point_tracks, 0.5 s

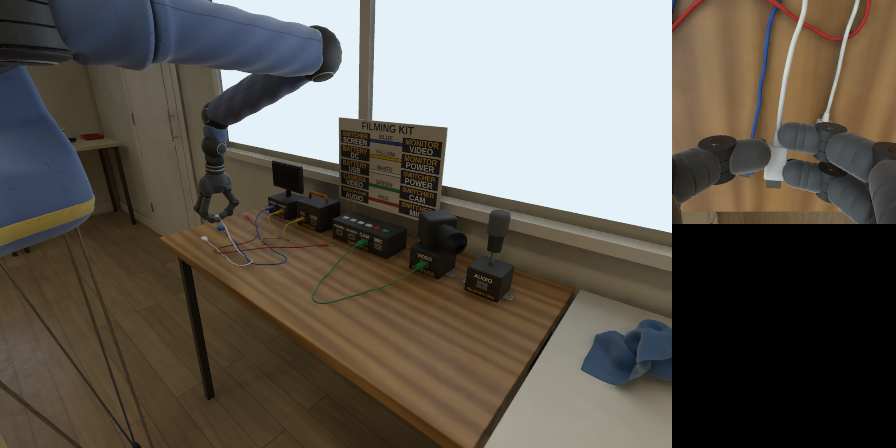R -420 -17 1279, -12 88 46, -72 24 -65, 6, tips 0 -21 159, 15 5 161, -15 10 161. Base. Camera 540, -1 -92 -38
0: (214.8, 186.7, 1.224)
1: (219.4, 217.3, 1.287)
2: (212.5, 219.1, 1.270)
3: (0.000, -0.021, 0.159)
4: (0.015, 0.005, 0.161)
5: (-0.015, 0.010, 0.161)
base: (0.000, 0.000, 0.000)

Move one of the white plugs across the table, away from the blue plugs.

0: (226.9, 182.1, 1.140)
1: (227.1, 207.1, 1.230)
2: (223.0, 210.2, 1.217)
3: (0.000, -0.003, 0.149)
4: (0.015, -0.010, 0.152)
5: (-0.015, -0.007, 0.152)
